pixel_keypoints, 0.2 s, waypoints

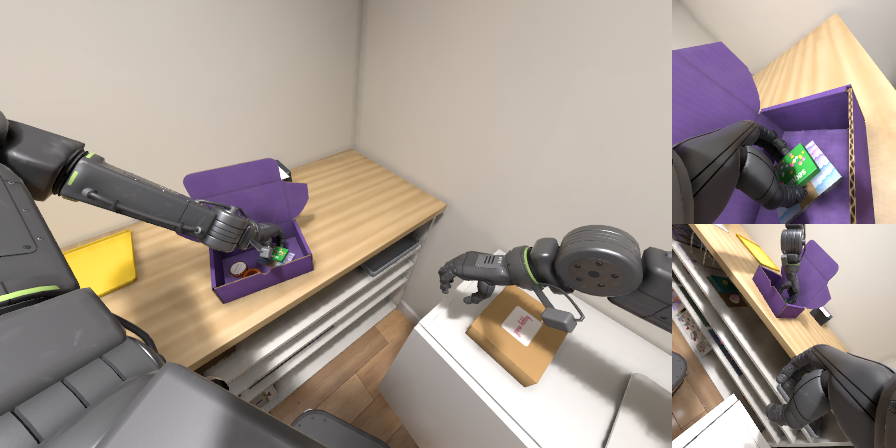R 235 134 434, 0 71 70, -79 -43 44, 27, tips 13 20 104, 18 59 106, 3 59 106, -10 59 102, -23 61 91. L -164 73 601, 0 71 70, -35 66 -67, 35, tips 13 -14 104, 20 -61 105, 5 -61 105, -9 -36 47, -18 -35 43. Base. Camera 507, 0 -72 -70

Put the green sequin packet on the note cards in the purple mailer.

R648544501634614497607590503t500500500i500500500m500500500r500500500l500500500 L429494512435550519443534502t501481496i499509498m500510497r500500500l500500500 B500500500
